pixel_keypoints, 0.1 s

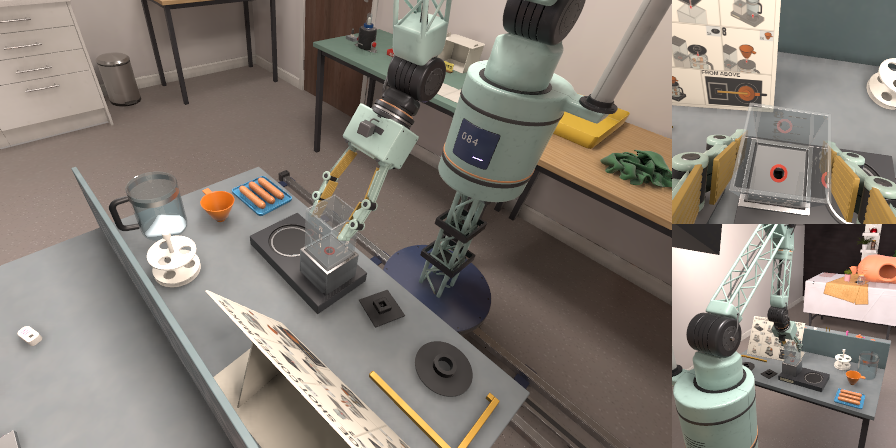R -7 -11 818, -49 84 25, -67 -54 52, 83. Camera 767, 7 -73 -68

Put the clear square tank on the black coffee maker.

R523423504511512507482477502
